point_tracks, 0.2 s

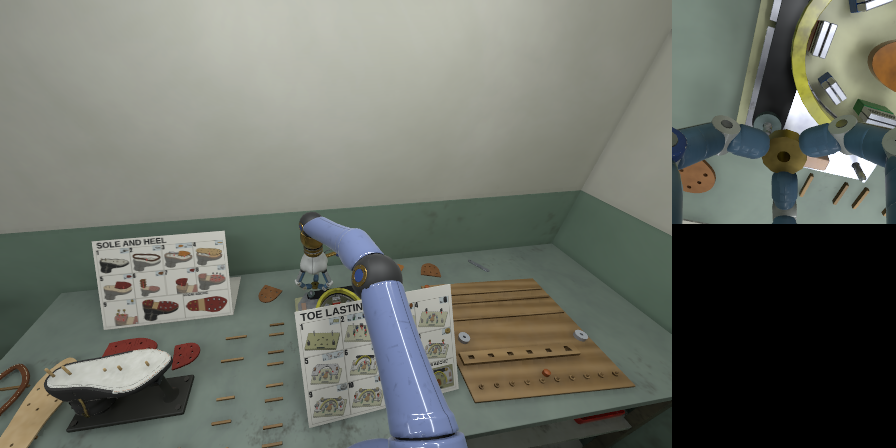R -70 212 923, 0 84 54, -4 54 -84, 24, tips 0 -19 131, 17 10 132, -17 11 132. Base. Camera 807, 0 -83 -56
0: (312.9, 257.9, 0.858)
1: (315.1, 280.3, 0.942)
2: (313.7, 289.7, 0.905)
3: (0.000, -0.019, 0.131)
4: (0.017, 0.010, 0.132)
5: (-0.017, 0.011, 0.132)
base: (0.000, 0.000, 0.000)

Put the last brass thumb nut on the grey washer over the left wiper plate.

0: (308.5, 261.3, 0.872)
1: (310.6, 284.4, 0.950)
2: (310.2, 290.6, 0.926)
3: (0.000, -0.015, 0.129)
4: (0.010, 0.007, 0.128)
5: (-0.009, 0.007, 0.127)
